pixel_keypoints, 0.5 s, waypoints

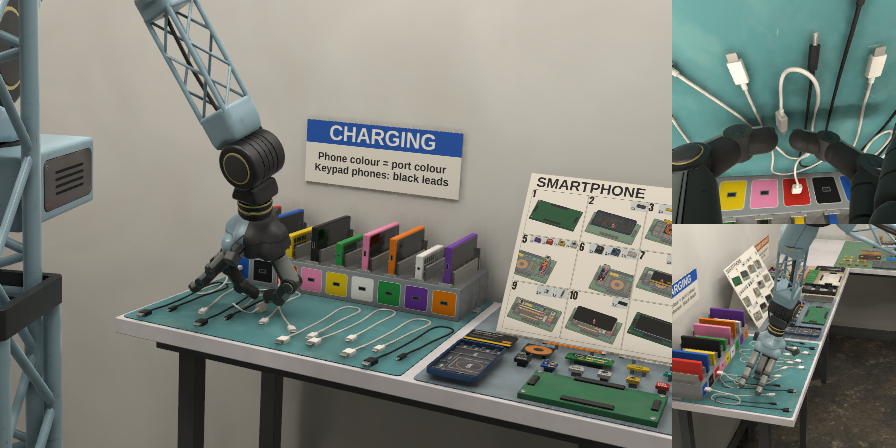R -134 132 1685, 1 86 51, -90 -22 39, 10, tips 0 -18 158, 30 120 161, 0 15 160, -30 125 157. Camera 495, 5 -98 -20

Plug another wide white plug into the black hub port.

R421527500430614501421610499t500508500i500505496m500492500r500500500
